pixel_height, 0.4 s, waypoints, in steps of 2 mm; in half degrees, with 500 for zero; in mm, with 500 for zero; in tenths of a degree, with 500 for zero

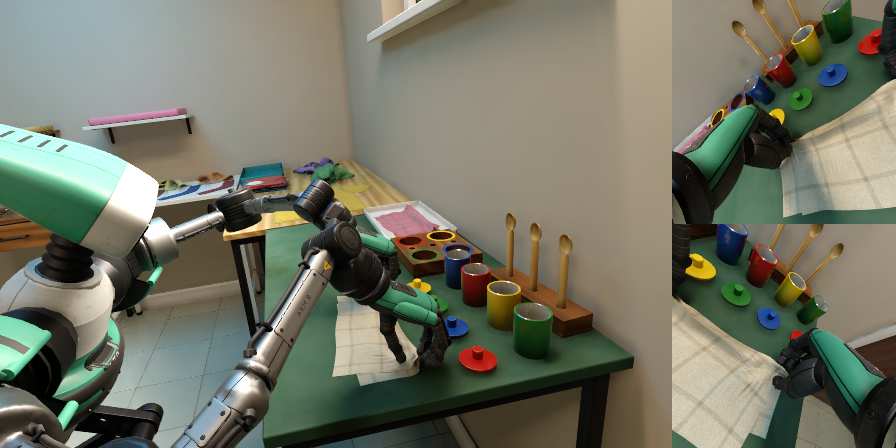R 72 385 510, 0 100 0, 99 0 17, 19, tips 15 30 125, 21 64 126, 4 64 125, -13 63 121, -28 64 110. L 46 378 705, 1 100 0, -99 1 -15, 0, tips 16 -43 123, 22 -55 125, 4 -53 124, -13 -51 122, -28 -52 109. Base. Camera 1189, -4 31 95, 99 11 0

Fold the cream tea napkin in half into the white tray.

R406343409500500500516t500492500i500508500m500508500r500508500l500510500 L380288406t501487494i499510496m500502499r500499500l500499500 B500500500
